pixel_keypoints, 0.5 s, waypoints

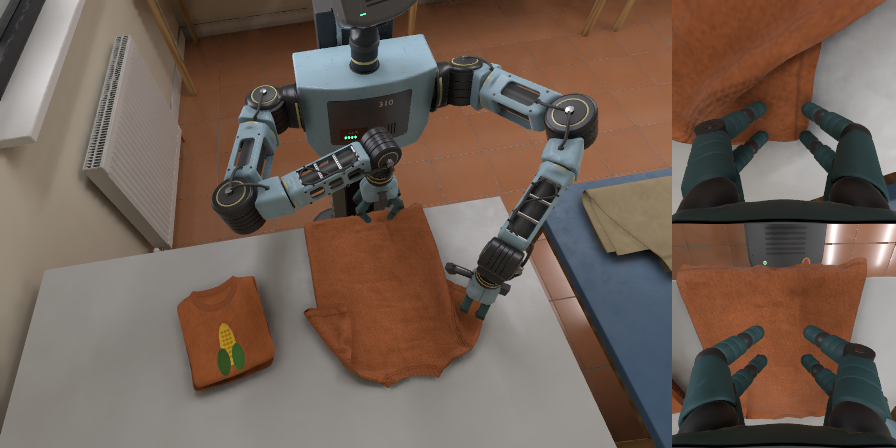R 103 -32 987, 6 53 84, 99 -16 2, 40, tips 19 -28 131, 19 28 131, -19 28 131, -19 -28 131. L 336 185 968, 6 53 85, 43 -78 45, 36, tips 18 26 131, 19 -26 131, -19 -26 131, -19 26 131. Base. Camera 1753, -6 -53 -84

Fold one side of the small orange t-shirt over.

R542434500531482500551477500i500500500m500500500r500501500 L648583504638601500633625506t500494500i500507500m500506500r500493500 B500500500
